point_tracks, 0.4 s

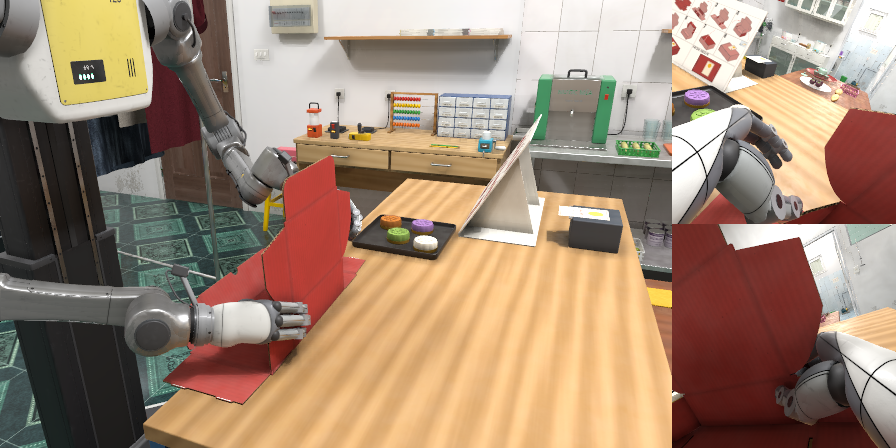R -79 158 898, 51 16 84, 86 -10 -50, 0, tips 21 60 128, 24 72 135, 7 70 135, -12 67 132. L 11 17 1136, 26 84 -48, -94 10 -34, 42, tips 14 -21 134, 25 -80 135, 7 -80 135, -11 -80 131. Base. Camera 1366, -1 -94 -35
0: (243.9, 313.1, 0.797)
1: (284.9, 314.0, 0.903)
2: (294.3, 313.9, 0.893)
3: (0.021, 0.060, 0.128)
4: (0.024, 0.072, 0.135)
5: (0.007, 0.070, 0.135)
6: (-0.012, 0.067, 0.132)
10: (326.0, 186.9, 1.193)
11: (326.5, 232.3, 1.126)
12: (352.9, 229.4, 1.147)
13: (0.014, -0.021, 0.134)
14: (0.025, -0.080, 0.135)
15: (0.007, -0.080, 0.135)
16: (-0.011, -0.080, 0.131)
base: (0.000, 0.000, 0.000)

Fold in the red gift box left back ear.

0: (244.1, 316.7, 0.802)
1: (284.3, 317.4, 0.909)
2: (293.6, 317.5, 0.899)
3: (0.021, 0.076, 0.118)
4: (0.022, 0.053, 0.129)
5: (0.006, 0.059, 0.131)
6: (-0.011, 0.062, 0.130)
10: (353.9, 199.8, 1.223)
11: (344.4, 238.9, 1.141)
12: (372.9, 238.6, 1.147)
14: (0.025, -0.080, 0.136)
16: (-0.011, -0.081, 0.131)
